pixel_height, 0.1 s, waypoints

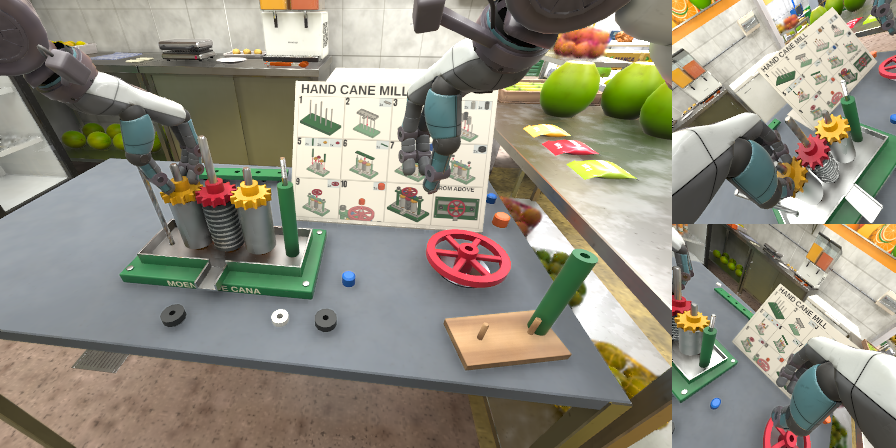R 124 182 378, 0 100 1, -13 -1 99, 31, tips 22 32 153, 34 84 155, 9 84 154. L -264 225 437, -1 100 1, -42 1 -91, 18, tips 22 -40 152, 34 -80 154, 9 -78 154. Base. Head 7 36. Camera 397, 0 59 81, 100 0 0

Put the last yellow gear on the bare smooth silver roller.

R423169215500500500501t500500500i500501500m500501500 L174177173500500500504t499502500i500498500m500498500 B500500500 E501500
